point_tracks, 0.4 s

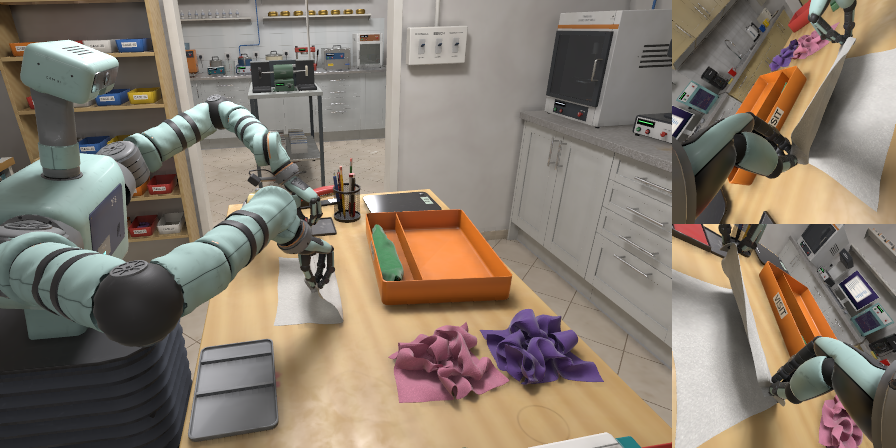R -36 111 864, 3 91 41, 79 -27 55, 0, tips 11 29 105, 16 40 104, 2 38 105. L -71 -1 1072, 3 91 42, -93 -13 35, 0, tips 13 -34 103, 17 -46 105, 3 -42 103. Base. Camera 1448, -3 -91 -41
0: (313.8, 224.2, 0.815)
1: (312.5, 281.3, 0.859)
2: (320.8, 277.8, 0.870)
3: (0.011, 0.029, 0.105)
4: (0.016, 0.040, 0.104)
5: (0.002, 0.038, 0.105)
10: (303.1, 176.0, 1.022)
11: (302.5, 222.2, 1.075)
12: (309.8, 223.3, 1.068)
13: (0.013, -0.034, 0.103)
14: (0.017, -0.046, 0.105)
15: (0.003, -0.042, 0.103)
base: (0.000, 0.000, 0.000)

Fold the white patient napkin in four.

0: (302.5, 233.6, 0.819)
1: (301.5, 290.0, 0.863)
2: (309.9, 286.5, 0.874)
3: (0.013, 0.042, 0.101)
4: (0.016, 0.031, 0.100)
5: (0.004, 0.034, 0.103)
10: (292.1, 185.4, 1.029)
11: (291.8, 230.8, 1.082)
12: (299.1, 232.0, 1.075)
13: (0.014, -0.041, 0.101)
14: (0.017, -0.039, 0.102)
